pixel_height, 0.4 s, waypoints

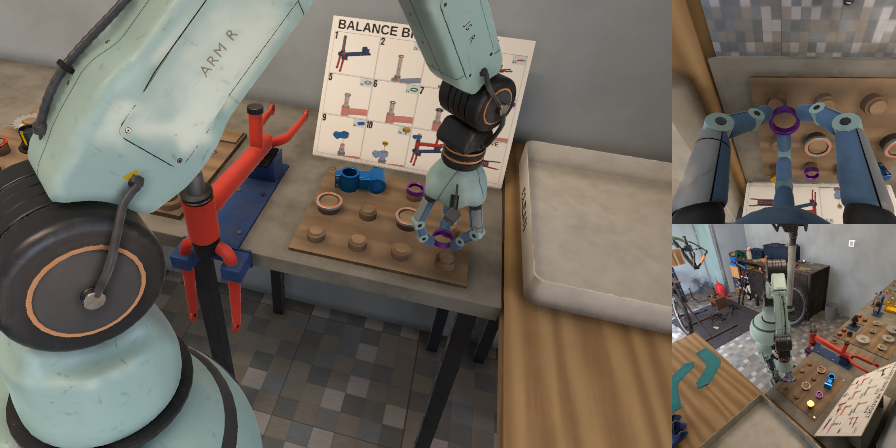R 198 530 588, 1 100 1, -71 1 71, 31, tips 0 -23 146, 21 12 146, -20 12 146. Base. Camera 598, 2 66 75, 100 -4 0

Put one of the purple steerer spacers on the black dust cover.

R401201135500500500485t500510496i487493494m513492494
